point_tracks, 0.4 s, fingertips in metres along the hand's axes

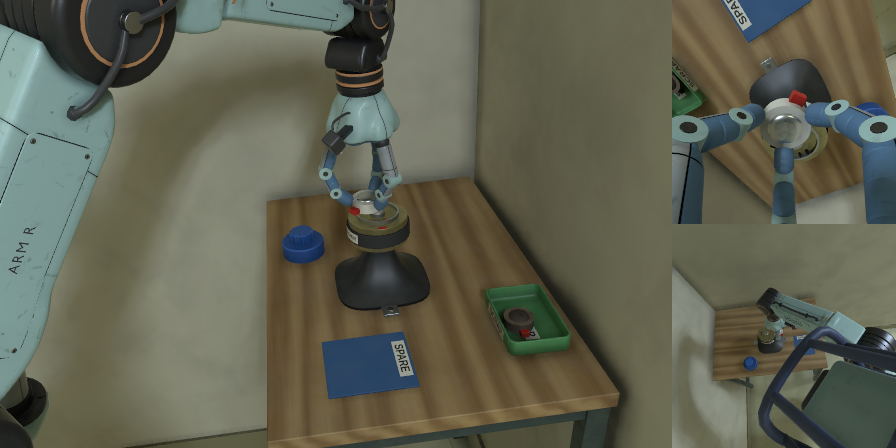R 44 -42 839, 9 85 51, -58 -37 72, 36, tips 0 -26 146, 24 14 146, -22 13 146. Base. Camera 584, -8 -86 -50
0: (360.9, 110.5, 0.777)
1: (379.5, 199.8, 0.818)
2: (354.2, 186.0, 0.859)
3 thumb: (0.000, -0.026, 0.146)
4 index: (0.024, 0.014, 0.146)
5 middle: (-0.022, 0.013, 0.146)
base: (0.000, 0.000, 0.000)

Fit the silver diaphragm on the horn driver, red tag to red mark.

0: (368.7, 103.9, 0.830)
1: (387.3, 181.4, 0.889)
2: (359.2, 182.1, 0.894)
3 thumb: (0.000, -0.018, 0.143)
4 index: (0.013, 0.008, 0.142)
5 middle: (-0.012, 0.006, 0.141)
